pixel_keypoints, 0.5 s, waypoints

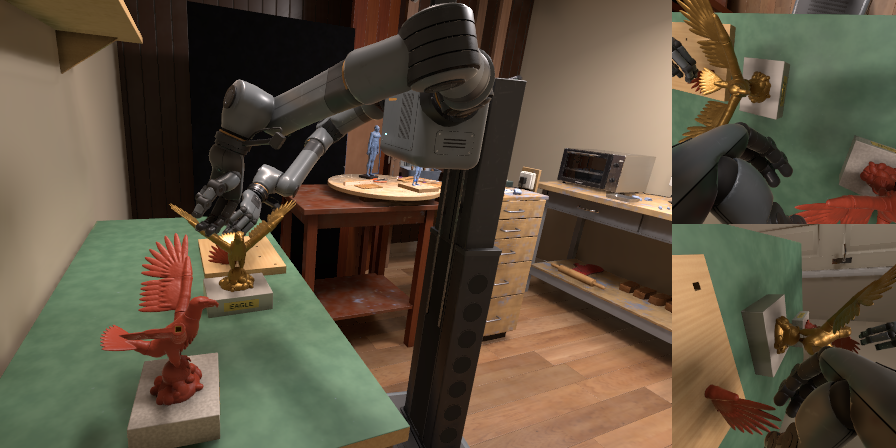R -306 27 1084, -75 66 -11, 39 30 -87, 25, tips 17 26 123, 26 69 124, 6 67 125, -13 40 67. L -238 -8 685, -44 77 -47, 8 -49 -87, 40, tips 17 -18 123, 26 -75 124, 6 -75 125, -13 -40 66. Base. Camera 476, 7 -96 -29

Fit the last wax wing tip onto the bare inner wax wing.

R425489509391527503394533514t500505500i500492500m500490500r500500499 L405422500364478496371505503t500500500i500500500m500500500r500500500
